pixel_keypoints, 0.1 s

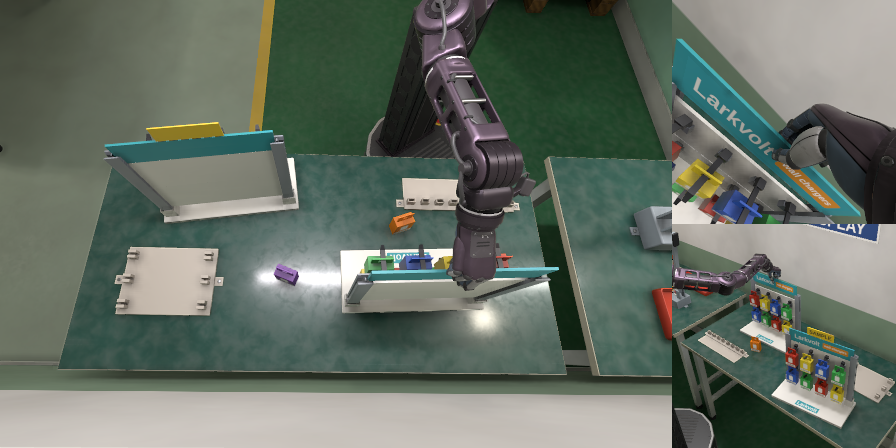R 216 82 584, -7 42 91, 9 91 -41, 0, tips 13 33 105, 19 46 105, 5 45 106, -8 33 50, -17 32 45. Base. Camera 920, 4 -34 -94

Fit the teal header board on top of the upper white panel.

R659534510623565506625578510t501515494i499494498m500493496r500500500l501500500 B500500500
